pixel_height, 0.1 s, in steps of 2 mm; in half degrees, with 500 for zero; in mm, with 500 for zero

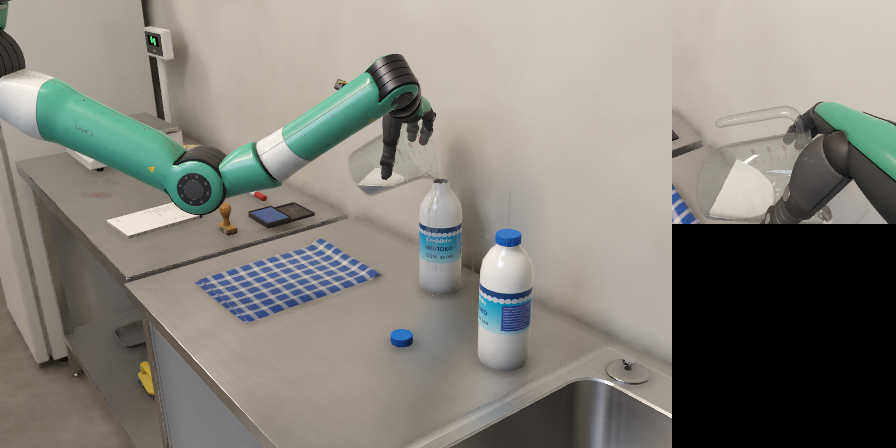R 112 397 1360, -7 92 38, 53 -29 80, 111, tips 20 -9 153, 30 120 154, 6 124 155. Camera 1587, -2 37 93, 100 5 0

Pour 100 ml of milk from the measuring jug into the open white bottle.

R401150595500500500485t499534504i499483502m500480500
